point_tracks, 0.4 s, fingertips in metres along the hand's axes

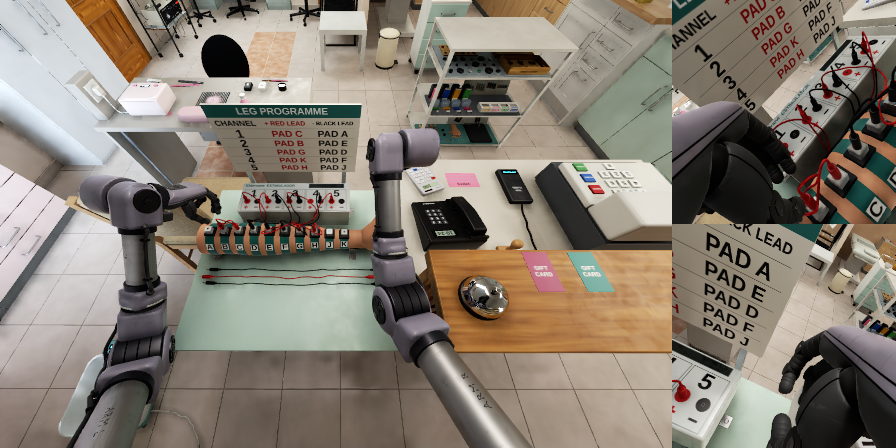R 111 -137 665, -21 53 82, 5 -83 55, 9, tips 16 29 108, 22 63 109, 5 43 74, -11 40 66, -27 38 59. L -357 -25 637, 8 55 83, -39 78 -48, 22, tips 15 -28 124, 22 -65 125, 5 -65 125, -11 -40 66, -27 -38 59. Base. Head 0 60. Camera 1579, 0 -50 -87
0: (388.8, 143.7, 0.567)
1: (372.6, 180.4, 0.657)
2: (372.2, 173.5, 0.673)
3 thumb: (0.016, 0.029, 0.108)
4 index: (0.022, 0.063, 0.109)
5 middle: (0.005, 0.043, 0.074)
6 ring: (-0.011, 0.040, 0.066)
7 little: (-0.027, 0.038, 0.059)
10: (182.5, 185.0, 0.538)
11: (204.8, 219.9, 0.627)
12: (214.5, 208.7, 0.647)
13 thumb: (0.015, -0.028, 0.124)
14 index: (0.022, -0.065, 0.125)
15 middle: (0.005, -0.065, 0.125)
16 ring: (-0.011, -0.040, 0.066)
17 little: (-0.027, -0.038, 0.059)
base: (0.000, 0.000, 0.000)
head: (0.002, 1.048)

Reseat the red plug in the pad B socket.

0: (388.6, 143.6, 0.567)
1: (372.5, 180.5, 0.657)
2: (372.0, 173.4, 0.673)
3 thumb: (0.016, 0.030, 0.108)
10: (168.5, 172.3, 0.531)
11: (198.7, 214.0, 0.600)
12: (209.8, 203.3, 0.623)
14 index: (0.022, -0.066, 0.125)
head: (0.005, 1.048)
